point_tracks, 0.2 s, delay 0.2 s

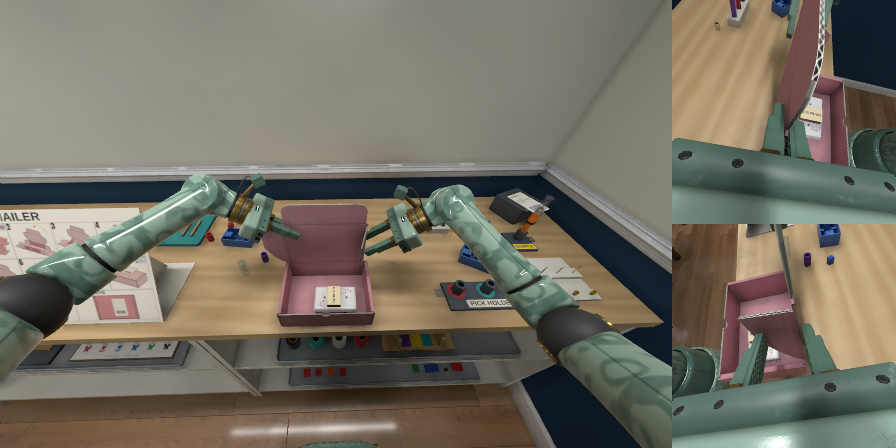R 82 49 569, -81 44 38, -4 -69 72, 41. L -104 22 562, 82 40 41, 3 69 -73, 3. Base. Head -2 43. Camera 592, 0 -73 -68
0: (411.5, 221.3, 0.524)
1: (368.8, 251.8, 0.547)
2: (365.5, 233.7, 0.591)
10: (246.8, 211.8, 0.513)
11: (293.3, 235.2, 0.554)
12: (294.2, 228.7, 0.570)
base: (0.000, 0.000, 0.000)
head: (-0.035, 0.752)

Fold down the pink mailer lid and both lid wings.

0: (397.2, 214.6, 0.541)
1: (356.7, 242.0, 0.570)
2: (354.6, 234.0, 0.590)
10: (247.3, 212.0, 0.512)
11: (293.9, 234.9, 0.555)
12: (294.7, 229.2, 0.569)
head: (-0.032, 0.752)
